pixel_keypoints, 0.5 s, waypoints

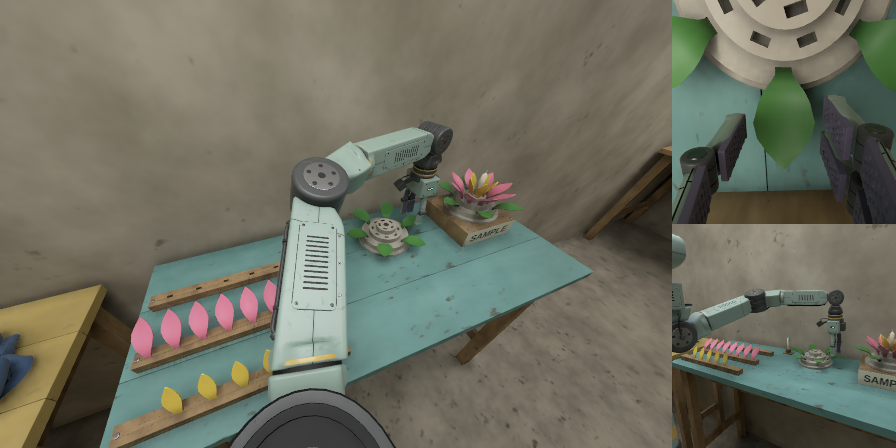R 248 -33 726, 2 74 67, -33 -63 71, 52. Base. Camera 1349, 0 -76 -65

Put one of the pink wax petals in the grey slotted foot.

R579425442574487450569469446 B500500500
